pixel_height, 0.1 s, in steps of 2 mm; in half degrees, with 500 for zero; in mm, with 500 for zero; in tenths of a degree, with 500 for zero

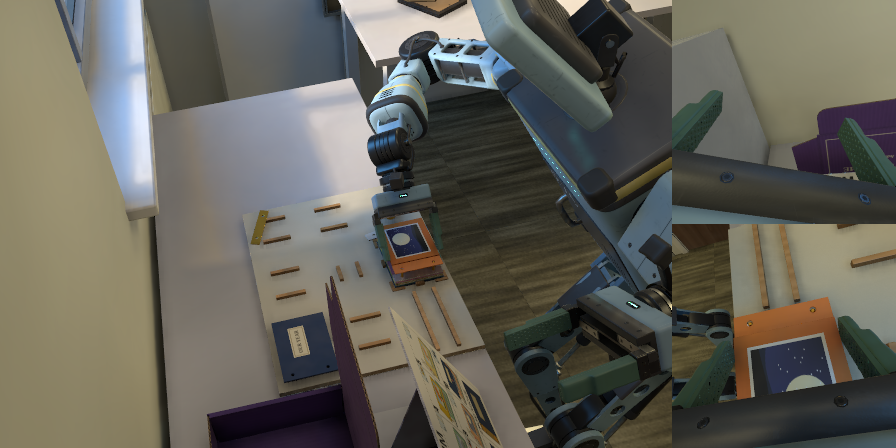R 74 1011 1046, 16 69 -70, -97 -1 -23, 97. L 161 608 458, -95 8 -30, -24 44 87, 110. Base. Camera 1855, -5 66 75, 100 8 0

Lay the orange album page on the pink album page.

R412250421500500500490 L541360624500500500500 B500500500
